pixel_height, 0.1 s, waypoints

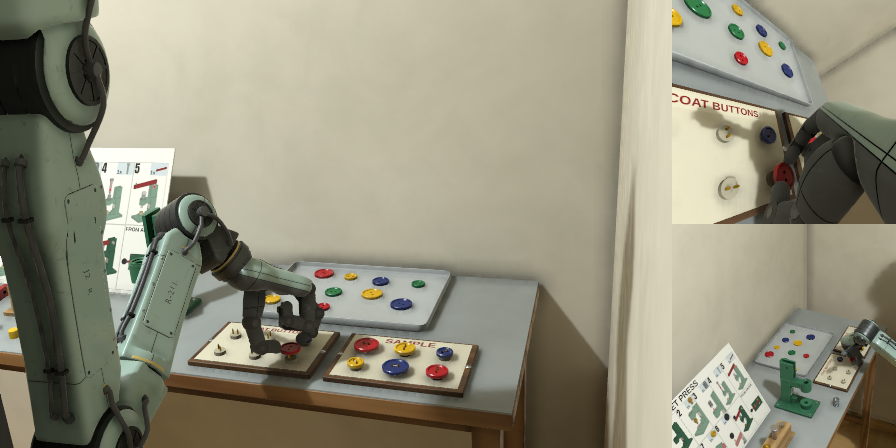R -108 538 1011, 12 97 -20, 87 -1 49, 14, tips 22 33 129, 23 78 131, 8 54 76, -13 52 67. Base. Camera 568, -2 32 95, 100 7 0

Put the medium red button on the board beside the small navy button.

R290350027501507501486t500506498i501493497m500499501r500500500 B500500500
